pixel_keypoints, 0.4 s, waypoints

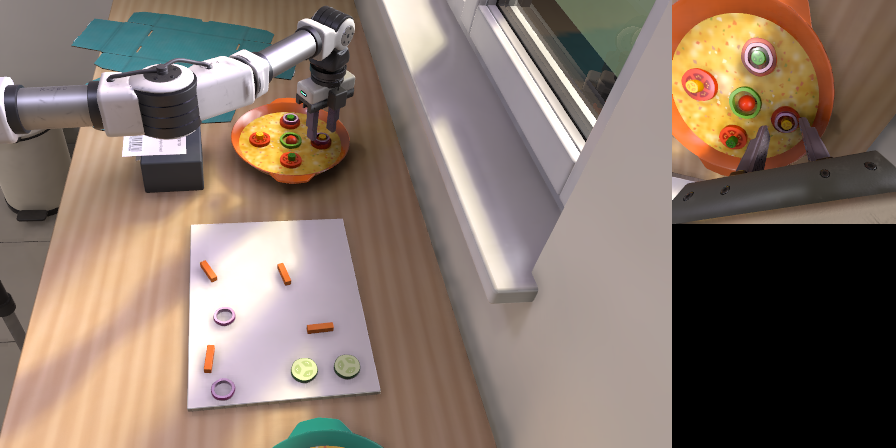R -29 -194 1246, -10 70 71, 75 -41 51, 42. Base. Camera 815, 10 -69 -71

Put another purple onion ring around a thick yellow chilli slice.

R462336385443425391473406396 B500500500
